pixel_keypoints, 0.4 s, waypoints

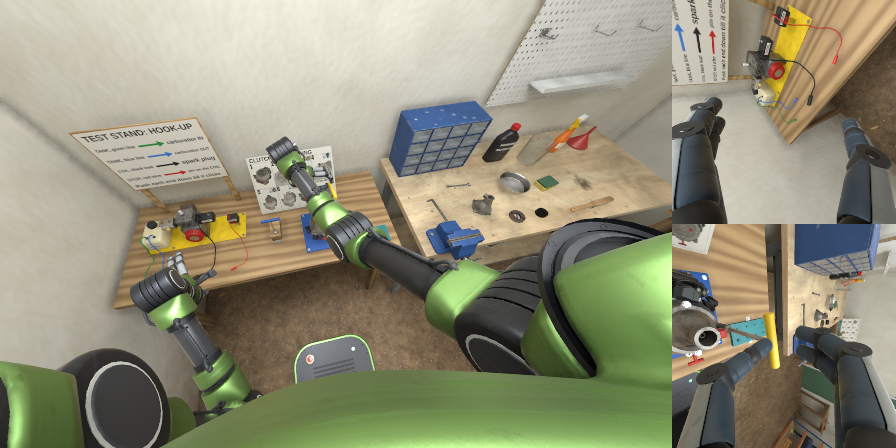R -38 -160 871, 74 7 67, 57 -60 -57, 25, tips 0 -22 145, 12 21 146, -12 20 146. L -458 162 706, -46 -17 87, 39 84 38, 126, tips 0 75 145, 12 -74 147, -12 -74 147. Base. Head -12 58. Camera 1834, 0 -53 -85

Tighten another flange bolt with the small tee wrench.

R472441441488442467490430479t500500499i500500500m500500500 L351600500 B500500500
